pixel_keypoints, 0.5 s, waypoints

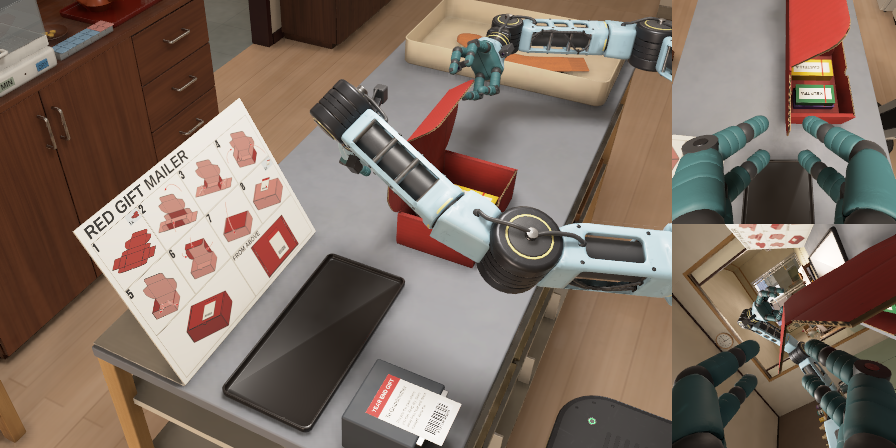R 256 -277 1380, -48 58 -66, 47 81 36, 40, tips 19 -30 130, 19 27 131, -19 25 130, -19 -35 130. L 75 -100 1197, 31 25 92, 88 29 -38, 30, tips 19 24 131, 19 -22 130, -19 -22 130, -19 22 130. Base. Camera 1764, -1 -77 -64

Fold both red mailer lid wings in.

R652197502639249512629277540t500501501i500501500m500502501r500506501 L524371500560416498528403502t500504501i500493501m500493501r500507501 B500500500
